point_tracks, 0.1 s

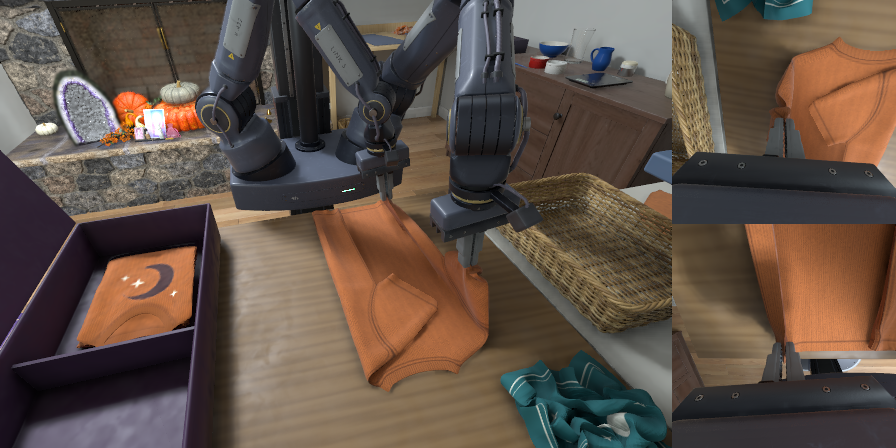R 121 -72 808, 17 76 63, -96 28 -7, 5. L 211 53 534, 17 76 63, -96 28 -7, 2. Base. Camera 485, -3 -79 -61
0: (380.6, 148.7, 0.732)
1: (389.9, 191.7, 0.809)
2: (380.1, 194.6, 0.807)
10: (473.9, 195.6, 0.458)
11: (460.5, 258.3, 0.533)
12: (473.4, 254.4, 0.535)
base: (0.000, 0.000, 0.000)

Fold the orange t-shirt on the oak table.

0: (376.1, 148.7, 0.729)
1: (387.3, 191.3, 0.805)
2: (376.9, 194.5, 0.804)
10: (455.1, 197.3, 0.450)
11: (445.0, 260.3, 0.526)
12: (460.0, 255.4, 0.527)
